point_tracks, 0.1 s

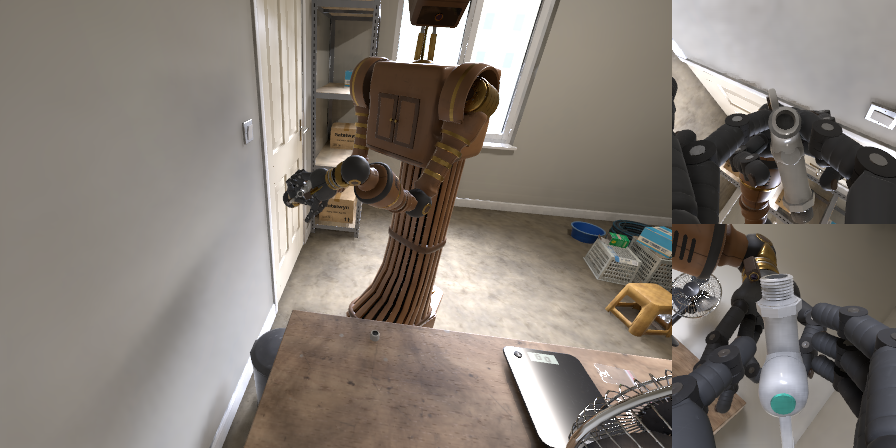R -93 -123 991, 35 -10 -93, -67 -72 -18, 42, tips 0 -31 145, 23 29 147, 0 29 147, -23 29 147. L -109 -95 951, -68 19 71, -43 -88 -18, 15, tips 0 18 144, 23 -82 144, 0 -15 146, -23 -78 145. Camera 1491, 4 -87 -49
0: (297.9, 192.2, 1.103)
1: (313.0, 192.1, 0.996)
2: (299.9, 178.1, 0.985)
3: (0.000, -0.031, 0.145)
4: (0.023, 0.029, 0.147)
5: (0.000, 0.029, 0.147)
6: (-0.023, 0.029, 0.147)
10: (325.3, 181.9, 0.866)
11: (297.5, 187.6, 0.948)
12: (302.5, 197.7, 0.954)
13: (0.000, 0.018, 0.144)
14: (0.023, -0.082, 0.144)
15: (0.000, -0.015, 0.146)
16: (-0.023, -0.078, 0.145)

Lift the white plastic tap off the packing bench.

0: (298.1, 192.0, 1.103)
1: (312.2, 190.8, 0.996)
2: (301.2, 179.0, 0.987)
3: (0.000, -0.023, 0.145)
4: (0.023, 0.020, 0.147)
5: (0.000, 0.020, 0.147)
6: (-0.023, 0.020, 0.147)
10: (325.4, 181.6, 0.866)
11: (298.7, 189.5, 0.950)
12: (301.7, 195.3, 0.953)
13: (0.000, 0.004, 0.139)
15: (0.000, 0.006, 0.137)
16: (-0.023, -0.078, 0.144)
